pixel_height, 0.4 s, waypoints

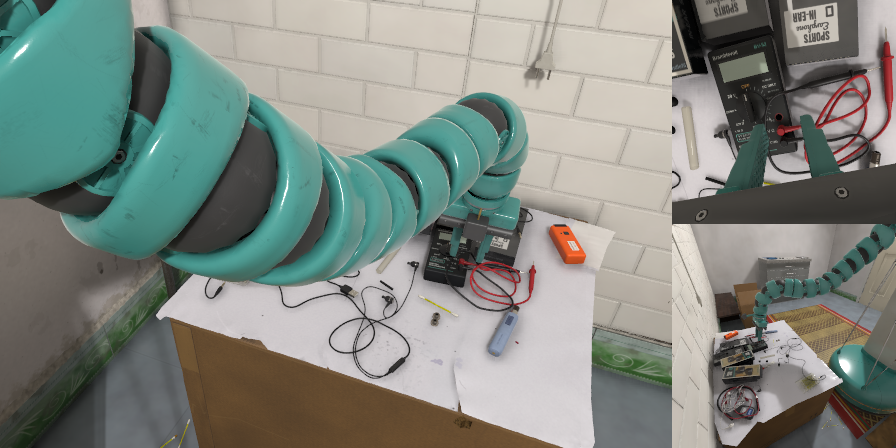R 228 570 712, 1 98 21, 95 5 -30, 32. Camera 627, 1 59 81, 100 -2 0

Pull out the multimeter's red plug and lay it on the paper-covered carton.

R469253054501499501500
